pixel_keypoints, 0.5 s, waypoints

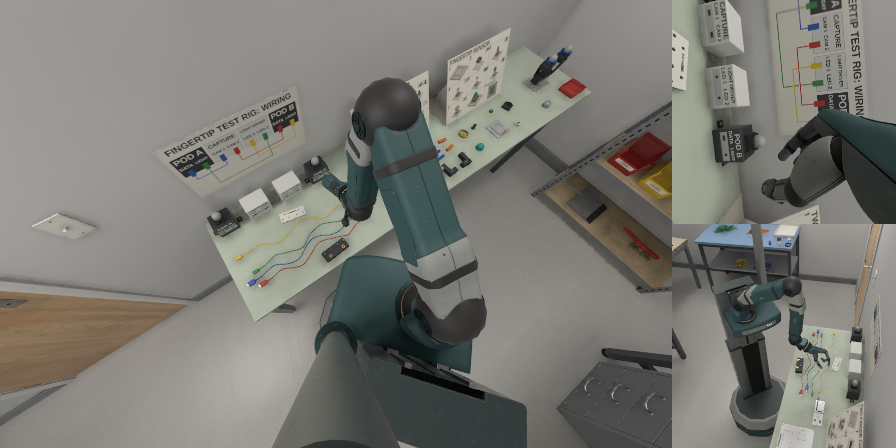R 2 -160 886, 17 -32 93, -85 -53 -3, 17, tips 15 24 125, 15 69 125, 6 43 74. Base. Camera 987, 0 -36 -93

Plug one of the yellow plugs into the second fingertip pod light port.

R497461605506458595497447592t499499499i500500500m500500500 B500500500
